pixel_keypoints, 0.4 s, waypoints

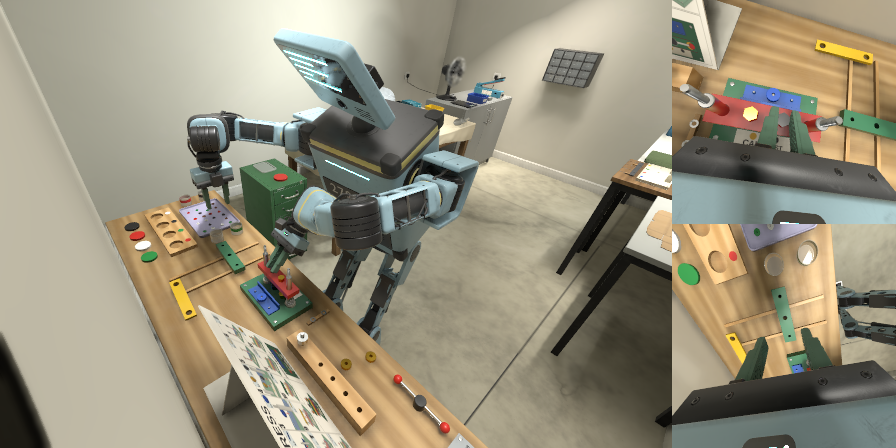R -375 -69 1001, -5 81 58, 79 -32 52, 47. L -186 126 932, -53 85 7, -65 -46 60, 16. Base. Camera 761, 5 -82 -58

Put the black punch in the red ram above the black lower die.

R375415500 L457513502432557507441571498 B500500500
